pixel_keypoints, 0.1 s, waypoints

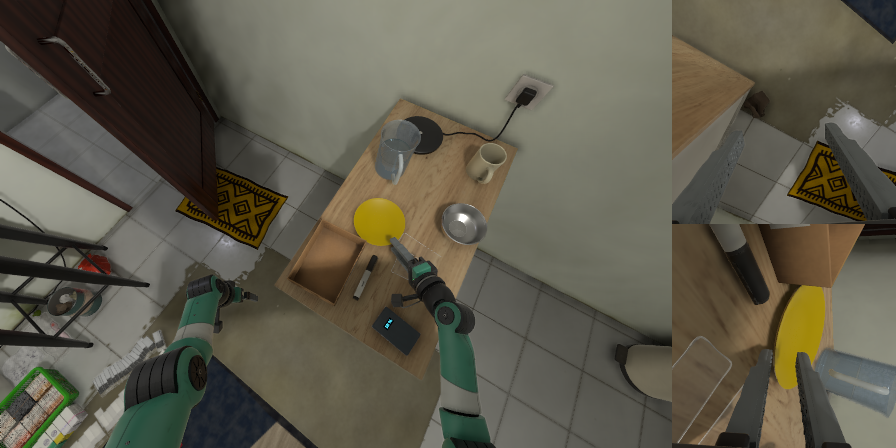R 165 62 717, -32 -54 78, -20 -76 -61, 23. L -305 244 826, 0 36 93, -100 8 -3, 80. Base. Camera 1530, 0 -36 -93

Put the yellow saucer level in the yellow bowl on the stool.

R579570519556535516554519517 L390606499 B500500500
